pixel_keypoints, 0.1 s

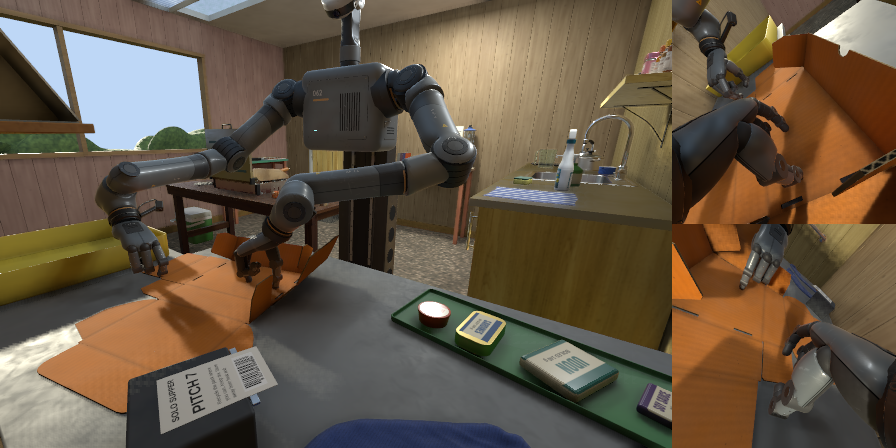R -430 122 718, 10 98 19, 71 7 -70, 27, tips 17 16 108, 27 76 109, 6 44 75, -13 41 67. L -177 132 709, -1 96 27, 95 9 -30, 39, tips 18 -8 123, 27 -83 125, 6 -44 73, -13 -40 65. Base. Camera 339, 1 -96 -27

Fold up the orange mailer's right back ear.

R307516506315587505320592506t500501500i500500499m500500500r500500500 L422520504439596504413589507t499503501i501494500m500500500r500500499 B500500500
